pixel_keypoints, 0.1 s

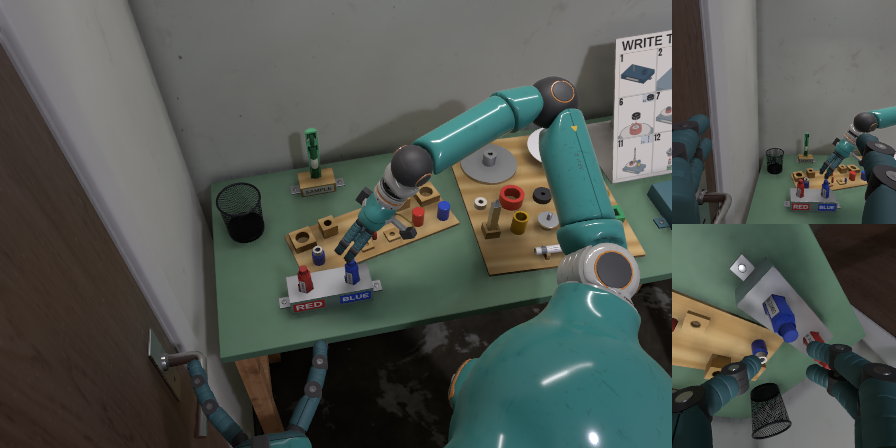R 32 41 1169, -42 60 68, -46 51 -73, 40, tips 0 -29 146, 12 28 147, -12 28 146. L -91 167 702, -19 -81 55, 98 -16 10, 126, tips 0 75 145, 12 -74 147, -12 -74 147. Base. Camera 1068, -6 -64 -77

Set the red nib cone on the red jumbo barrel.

R542451520525498519513519525t500500500i500500500m500500500 L436859500 B500500500
